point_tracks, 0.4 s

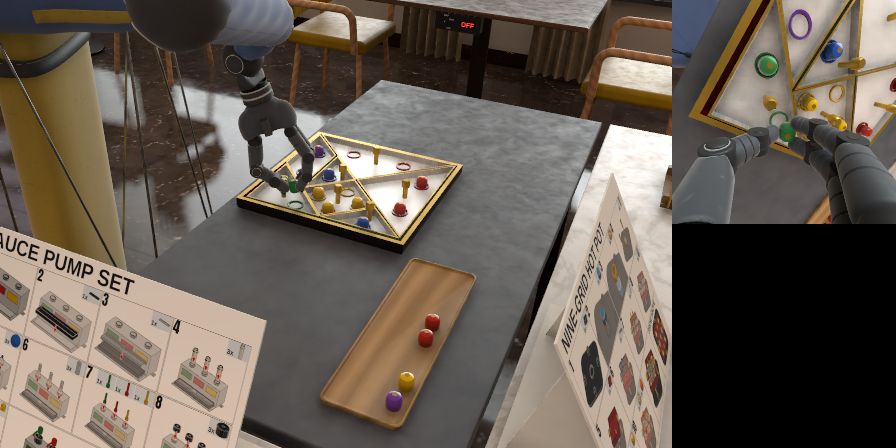R -91 -85 1384, 30 83 47, 95 -29 -9, 12, tips 0 -17 176, 15 18 178, -15 17 178. Base. Camera 737, 2 -85 -53
0: (269.0, 126.6, 1.328)
1: (282.2, 182.8, 1.385)
2: (297.1, 178.0, 1.382)
3: (0.000, -0.017, 0.176)
4: (0.015, 0.018, 0.178)
5: (-0.015, 0.017, 0.178)
base: (0.000, 0.000, 0.000)

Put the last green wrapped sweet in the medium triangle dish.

0: (268.7, 127.9, 1.329)
1: (284.6, 183.0, 1.386)
2: (294.0, 180.1, 1.385)
3: (0.000, -0.010, 0.174)
4: (0.015, 0.012, 0.176)
5: (-0.015, 0.012, 0.176)
